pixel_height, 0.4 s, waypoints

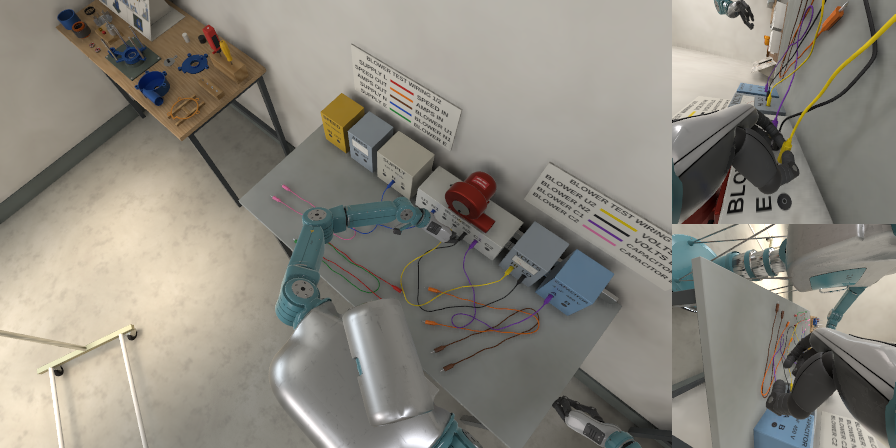R 504 1220 7, 21 77 61, -95 0 32, 13, tips 17 27 106, 18 66 108, 7 44 74. L 256 1309 541, 51 80 31, -68 15 72, 2, tips 19 -34 107, 18 -58 108, 7 -45 62. Base. Camera 1358, -10 91 41, 99 11 0

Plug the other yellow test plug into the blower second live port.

R572400138500500500501t500500500i499501500m500500500 L450230049491510510498t500490495i502510494m500500500 B500500500
